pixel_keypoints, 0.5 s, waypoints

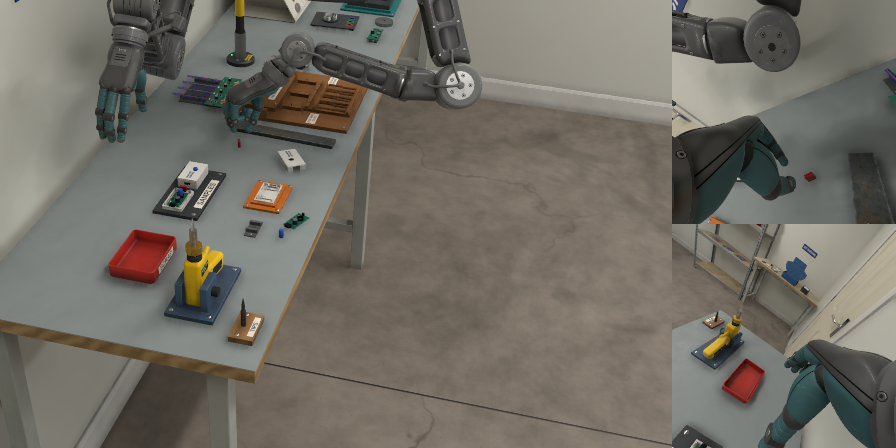R -379 -191 1690, -4 82 57, -22 55 -80, 96, tips 15 -12 123, 21 106 124, 4 106 125, -13 107 122. L -213 -217 2051, -15 83 54, 94 -5 33, 8, tips 15 -30 124, 15 -63 125, 6 -44 74, -10 -40 66. Base. Camera 1869, 4 -82 -57

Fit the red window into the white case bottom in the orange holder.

L408298517410370517395369517t500500500i500499500m500500500r500500500 B500500500
